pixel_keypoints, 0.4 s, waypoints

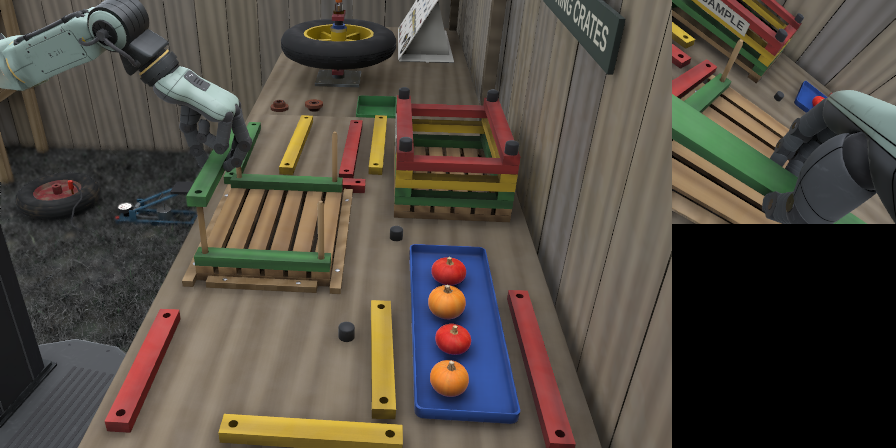R -201 -112 1103, 0 85 52, 100 4 -8, 24, tips 19 33 149, 31 76 150, 8 77 150, -14 52 67. Base. Camera 1483, 0 -86 -52

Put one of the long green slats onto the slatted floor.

R377348528375443525392444526t502521494i499488496m499489496r500500500 B500500500
